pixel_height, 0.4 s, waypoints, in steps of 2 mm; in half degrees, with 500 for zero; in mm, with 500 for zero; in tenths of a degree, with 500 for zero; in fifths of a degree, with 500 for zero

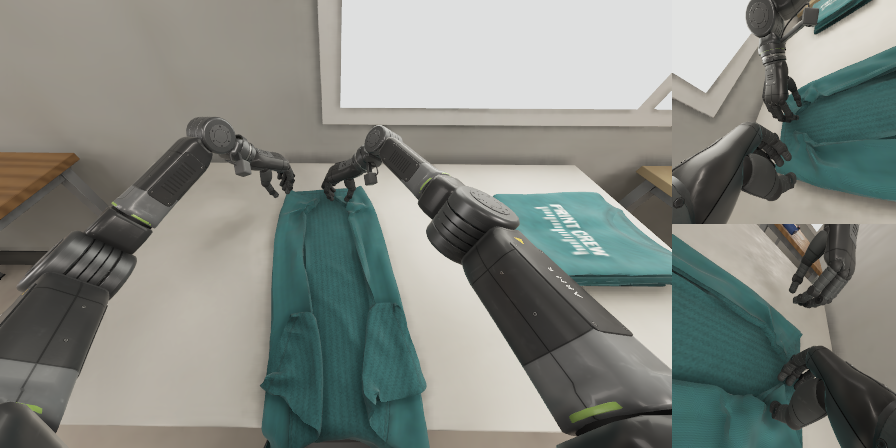R 11 489 548, 0 99 10, -98 -2 17, 31, tips 15 24 124, 21 69 125, 4 71 125, -13 70 122, -28 71 109. L -152 422 498, 1 100 5, -82 3 -57, 16, tips 15 -31 125, 21 -62 125, 4 -62 125, -12 -63 122, -28 -65 109. Base. Head 0 42. Camera 1309, 0 75 66, 100 0 0

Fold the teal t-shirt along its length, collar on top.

R338196410500501500488t500506500i500492500m500494500r500492500l500492500 L280190444500500500499t501500500i500500500m500500500r500500500l500501500 B499500500
